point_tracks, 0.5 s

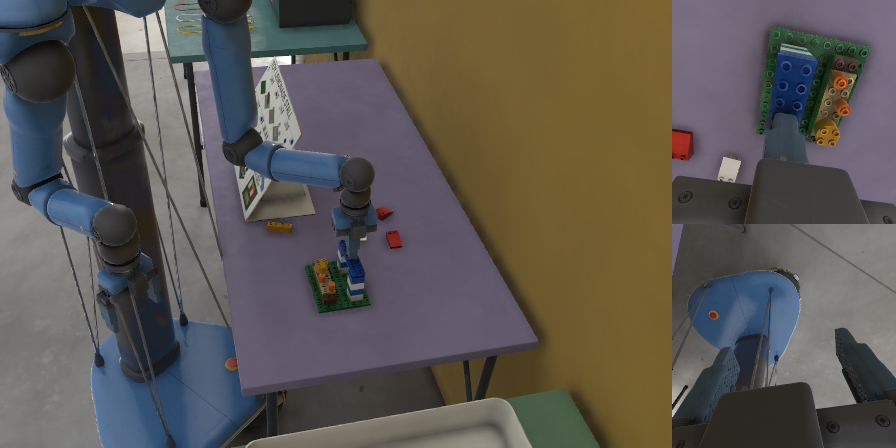R -403 171 1379, -4 76 65, -62 49 -62, 94. L 38 65 1625, -4 77 64, -97 13 -21, 0. Base. Camera 1969, 4 -76 -65
0: (123.1, 265.5, 1.302)
1: (154.8, 293.1, 1.414)
2: (109.3, 325.6, 1.344)
10: (353.8, 210.8, 1.548)
11: (347.0, 251.1, 1.623)
12: (355.2, 249.9, 1.627)
base: (0.000, 0.000, 0.000)

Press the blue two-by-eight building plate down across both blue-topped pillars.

0: (123.5, 265.6, 1.302)
1: (155.1, 293.1, 1.415)
2: (109.6, 325.6, 1.344)
10: (353.6, 218.1, 1.562)
11: (346.7, 257.6, 1.637)
12: (354.8, 256.4, 1.641)
